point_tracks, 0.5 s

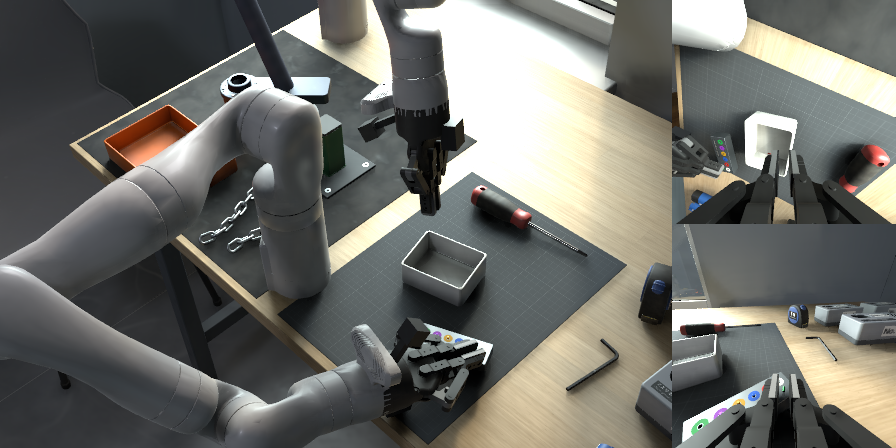R 168 173 1149, 87 -21 45, 47 60 -65, 11. L 135 -40 1259, 13 87 47, 46 -47 75, 11. Camera 981, -8 -70 -71
0: (385.8, 380.9, 1.095)
1: (456.4, 346.6, 1.159)
2: (469.9, 363.0, 1.139)
10: (421.6, 117.6, 1.203)
11: (432.8, 190.5, 1.271)
12: (424.8, 200.1, 1.248)

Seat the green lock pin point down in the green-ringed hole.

0: (386.4, 380.7, 1.095)
1: (456.9, 346.7, 1.159)
2: (470.4, 363.1, 1.139)
10: (421.8, 117.6, 1.203)
11: (433.0, 190.5, 1.271)
12: (425.0, 200.1, 1.248)
